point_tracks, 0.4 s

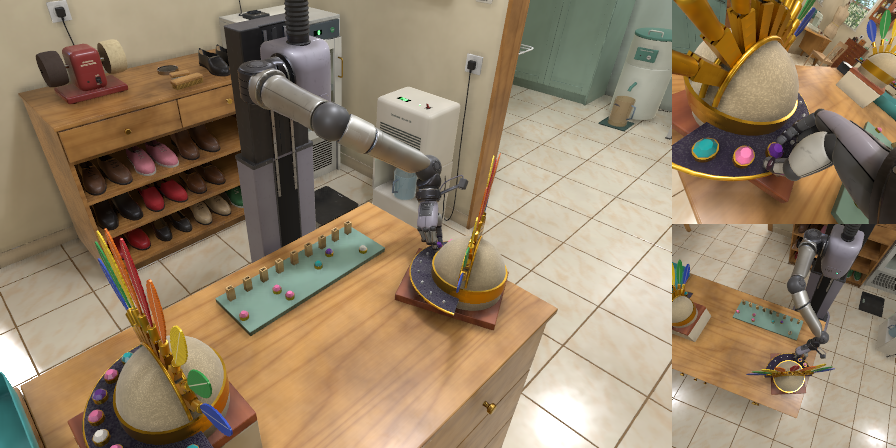R 265 54 1237, 32 85 43, -43 53 -73, 15, tips 13 19 105, 13 56 106, 6 37 56, -8 35 49. Base. Camera 839, -1 -81 -58
0: (426.0, 204.1, 1.185)
1: (438.6, 240.2, 1.249)
2: (435.0, 247.7, 1.224)
3: (0.013, 0.019, 0.105)
4: (0.013, 0.056, 0.106)
5: (0.006, 0.037, 0.056)
6: (-0.008, 0.035, 0.049)
base: (0.000, 0.000, 0.000)

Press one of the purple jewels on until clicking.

0: (426.4, 202.4, 1.183)
1: (439.2, 238.4, 1.248)
2: (435.3, 246.5, 1.221)
3: (0.013, 0.019, 0.104)
4: (0.013, 0.059, 0.106)
5: (0.006, 0.037, 0.061)
6: (-0.008, 0.034, 0.054)
